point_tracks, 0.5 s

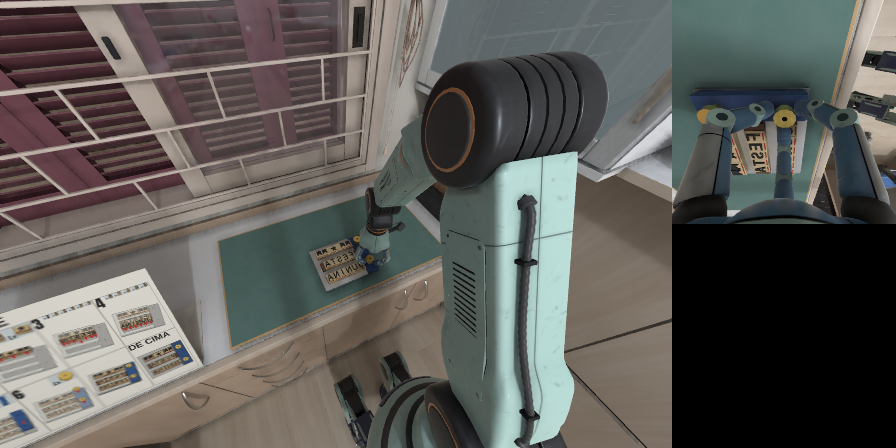R 112 110 735, 0 66 75, -11 74 -66, 29, tips 0 -22 146, 20 11 147, -20 12 146. Base. Camera 685, 0 -66 -75
0: (374.2, 233.7, 0.645)
1: (369.3, 250.4, 0.751)
2: (369.2, 263.1, 0.719)
3: (0.000, -0.022, 0.146)
4: (0.020, 0.011, 0.147)
5: (-0.020, 0.012, 0.146)
base: (0.000, 0.000, 0.000)

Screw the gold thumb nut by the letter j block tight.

0: (374.2, 233.7, 0.645)
1: (369.3, 252.9, 0.744)
2: (369.3, 260.4, 0.725)
3: (0.000, -0.017, 0.146)
4: (0.013, 0.007, 0.145)
5: (-0.013, 0.007, 0.145)
